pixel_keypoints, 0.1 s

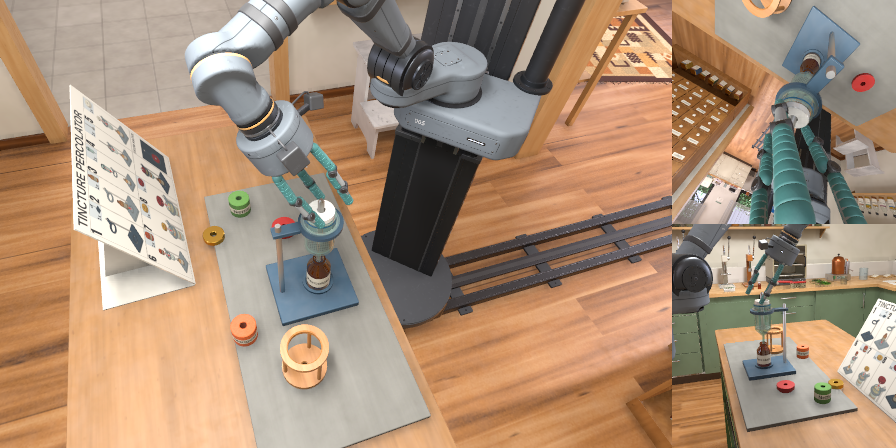R -15 -35 785, 45 55 71, -89 29 34, 57. Camera 1723, 6 -62 -78

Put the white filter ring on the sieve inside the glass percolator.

R455403500509460501472478499
